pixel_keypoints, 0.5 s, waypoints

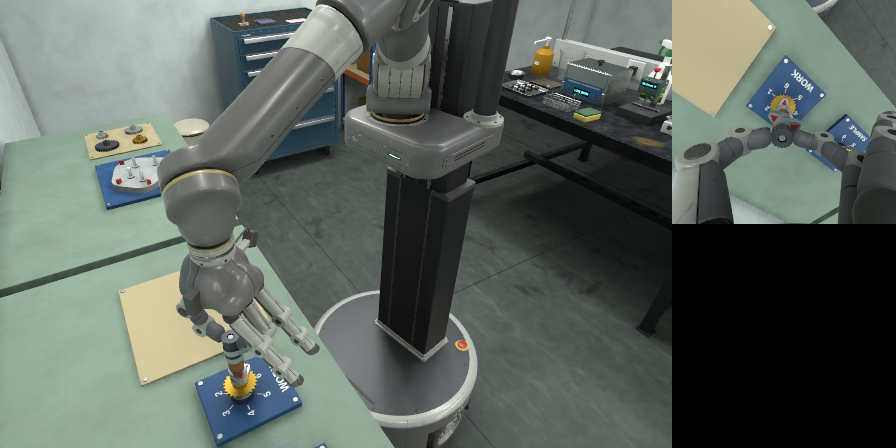R -161 182 702, 1 82 58, 92 22 -32, 24, tips 0 -27 158, 30 121 160, 0 21 160, -30 124 157. Base. Camera 1551, -1 -82 -58

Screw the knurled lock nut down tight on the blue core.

R383589500389669498402679502t500516492i500489509m500477488r500484512 B500500500
